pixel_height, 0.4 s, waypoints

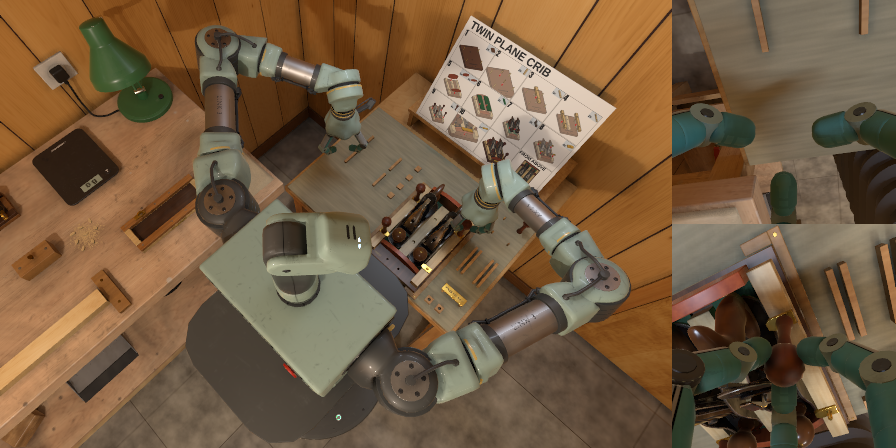R 344 1034 434, -1 100 0, -15 0 -99, 21, tips 0 -18 146, 16 9 146, -17 10 146. L 16 1003 655, 0 100 0, 91 0 -41, 40, tips 0 28 133, 24 -14 132, -24 -14 133. Base. Camera 1153, 0 92 39, 100 0 0

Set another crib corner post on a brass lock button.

R467223121500500500508t500496500i504502500m497501500 L341145150500500500499t500500500i500500500m501501500 B500500500
